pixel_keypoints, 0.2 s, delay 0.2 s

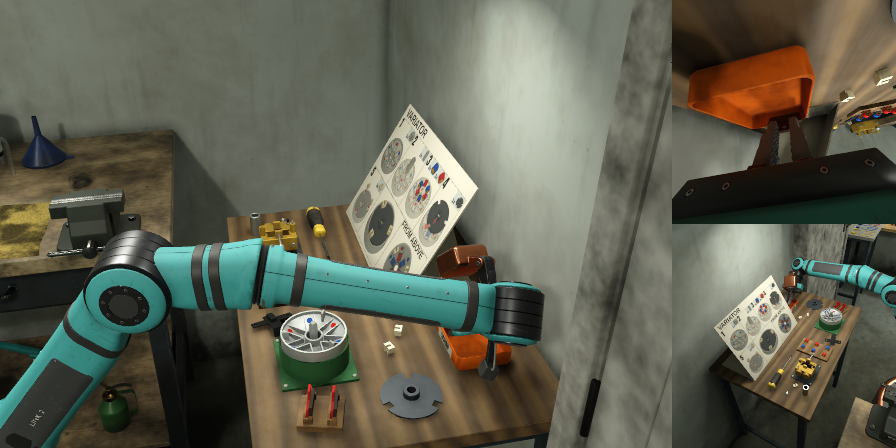R 228 170 1228, -14 17 98, -98 11 -16, 16. Camera 826, -2 -86 -51

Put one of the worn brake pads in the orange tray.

R650661506635661505619664506
